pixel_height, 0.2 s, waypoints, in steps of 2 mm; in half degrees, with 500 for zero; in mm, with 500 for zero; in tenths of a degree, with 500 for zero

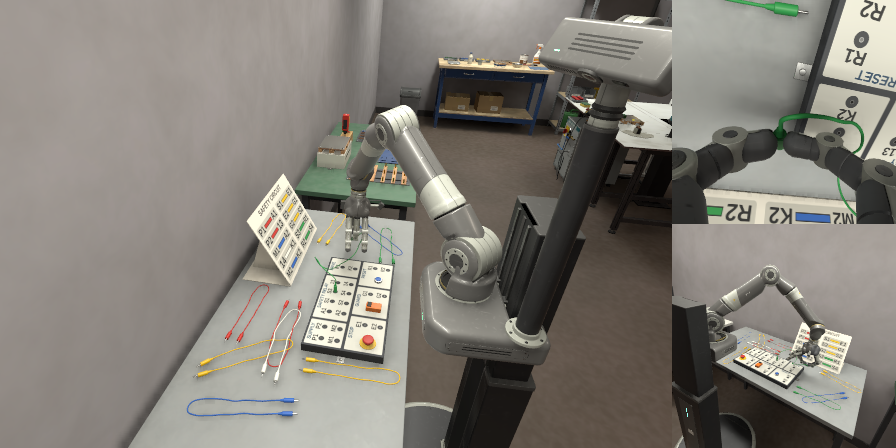R 98 869 1357, -2 100 -8, -2 -8 -100, 4, tips 0 -18 158, 30 126 155, 0 10 161, -30 126 155. Base. Camera 1844, 1 51 86, 100 -2 0

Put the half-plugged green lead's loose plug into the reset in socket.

R358237491498527478496t500512494i500500500m500482488r500500500
